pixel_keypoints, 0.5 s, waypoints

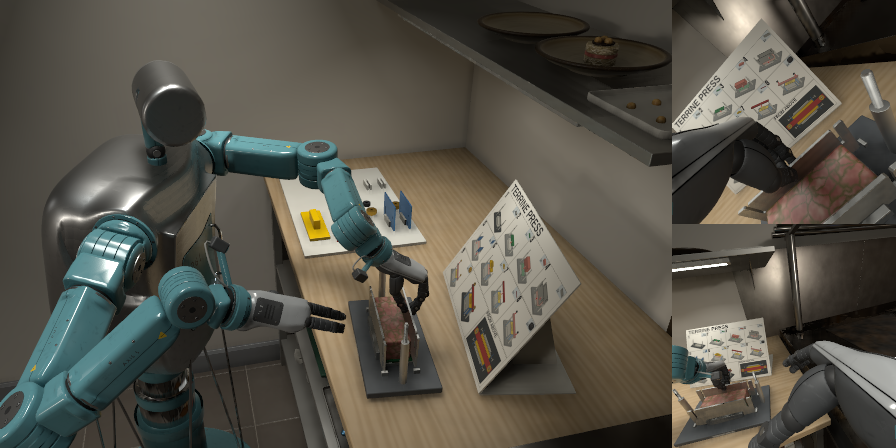R -50 145 1003, 29 21 94, 93 18 -32, 96, tips 15 -12 123, 24 105 124, 6 106 125. L 151 172 1289, 6 85 53, -99 10 -5, 0, tips 15 -40 124, 24 -54 125, 6 -54 126. Base. Camera 893, 0 -87 -50

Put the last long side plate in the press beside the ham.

R441623500t500500500i500500500m500500500 L570556500564628499577626499t501488495i499506498m500506497
